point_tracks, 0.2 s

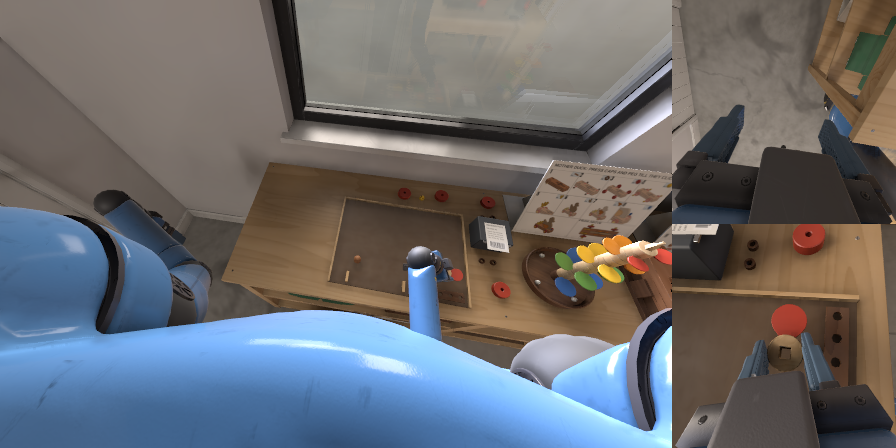R 397 173 806, 67 31 68, 8 88 -48, 42. L -605 51 806, 0 48 88, 99 13 -7, 94. Base. Camera 1650, 0 -48 -88
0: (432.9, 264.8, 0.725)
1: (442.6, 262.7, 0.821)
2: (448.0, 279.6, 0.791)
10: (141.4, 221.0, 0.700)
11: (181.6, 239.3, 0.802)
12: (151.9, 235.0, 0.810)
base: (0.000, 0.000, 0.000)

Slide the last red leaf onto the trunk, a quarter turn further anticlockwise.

0: (445.5, 260.3, 0.687)
1: (453.9, 259.0, 0.783)
2: (459.7, 273.8, 0.758)
10: (141.3, 221.0, 0.700)
11: (181.6, 239.3, 0.802)
12: (151.9, 235.1, 0.810)
